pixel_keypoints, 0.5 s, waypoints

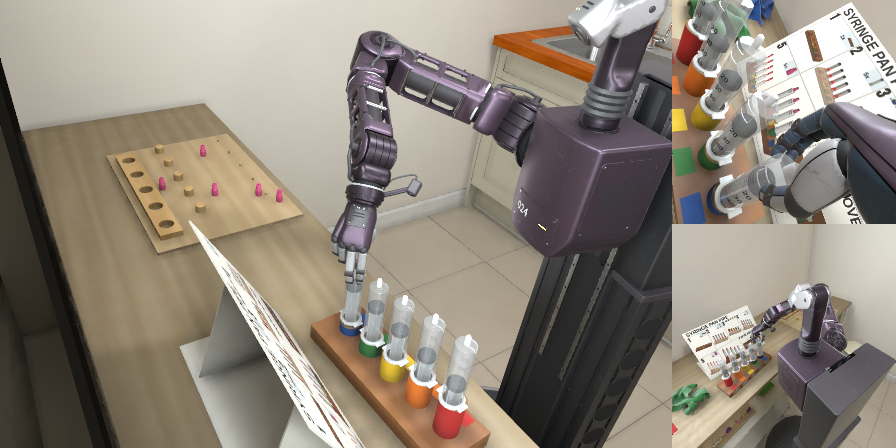R 37 80 947, -7 83 56, -28 52 -81, 25, tips 13 20 104, 20 57 105, 6 59 105, -9 36 47, -18 35 43. Base. Camera 765, 6 -82 -56

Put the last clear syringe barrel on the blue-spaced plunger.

R527484502523564496518580508t502514496i499493498m499492497r500499500l501499501 B500500500
